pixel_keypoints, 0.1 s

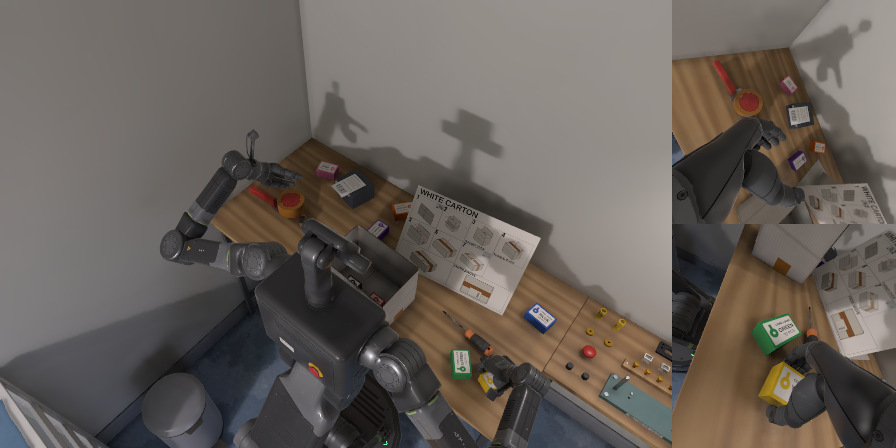R 462 475 1449, 8 69 72, -38 -65 66, 60, tips 15 10 124, 21 85 125, 4 85 125, -12 86 122, -27 83 111. L -130 -156 1584, 94 23 23, 21 12 -97, 76, tips 15 -1 124, 21 -92 125, 4 -92 125, -12 -93 122, -27 -94 107. Base. Camera 2273, -3 -62 -78

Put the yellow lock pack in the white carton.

R658705500659750502645719498t500504500i500495500m500495500r500495500l499502498 L424413500462428503458427497t500500500i500500500m500501500r500500500l500500500 B500500500
